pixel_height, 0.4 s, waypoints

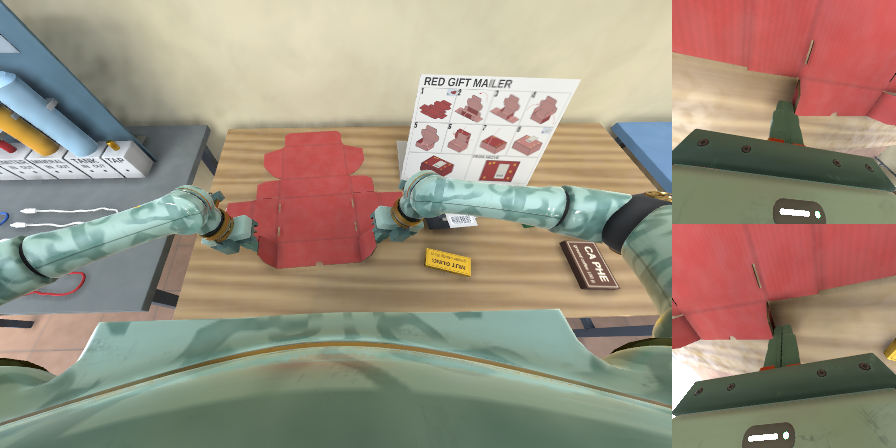R 112 551 249, -32 95 -2, 94 32 8, 0. L -209 550 224, 32 95 3, 94 -32 8, 0. Base. Camera 609, 0 88 47, 100 0 0

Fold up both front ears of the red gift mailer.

R355239057500500502505 L278244058500500498500 B500501500
